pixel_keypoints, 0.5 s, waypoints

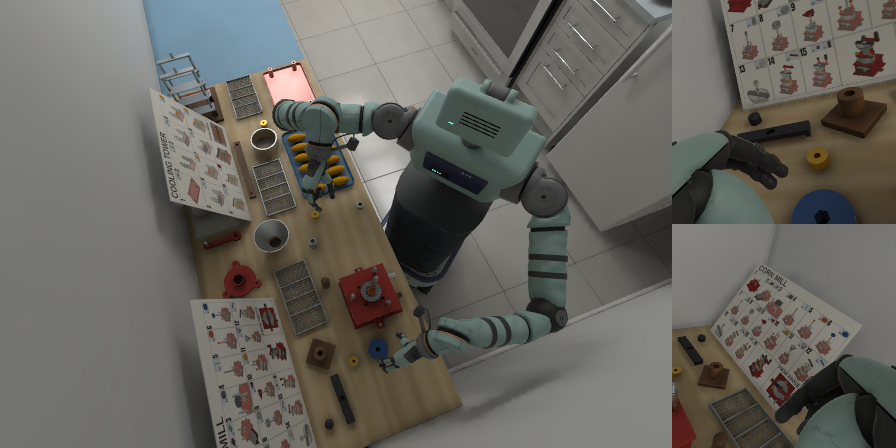R -27 -55 839, 34 63 69, -67 68 -29, 21, tips 12 16 105, 12 63 106, 5 36 62. L 146 337 915, -30 11 95, 64 -72 28, 72, tips 12 3 105, 18 -82 105, 3 -82 105. Base. Camera 1047, -3 -39 -92

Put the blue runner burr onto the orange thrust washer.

R469411500495456501482475499t500499500m500500499 L562699561548665551533704553t500500500i500500500m500500500 B500500500
